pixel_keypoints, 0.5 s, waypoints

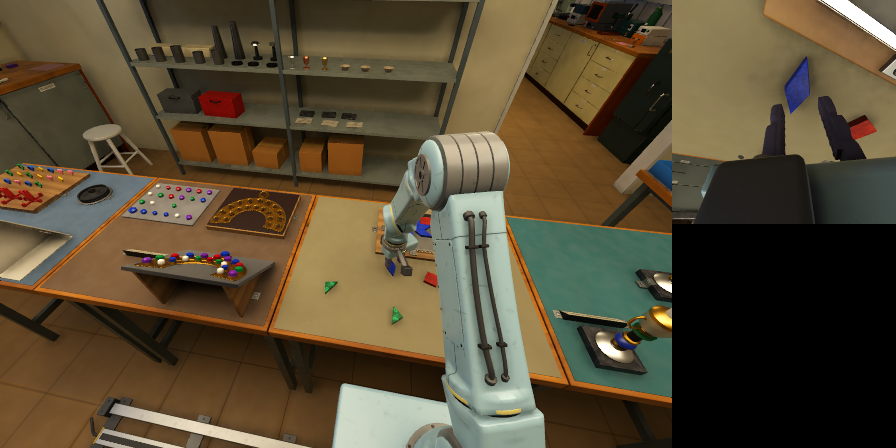R 166 122 815, 0 71 70, 90 -31 31, 35. Base. Camera 703, 0 -71 -71

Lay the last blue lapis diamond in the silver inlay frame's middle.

R557526521545567520558558519 B500500500
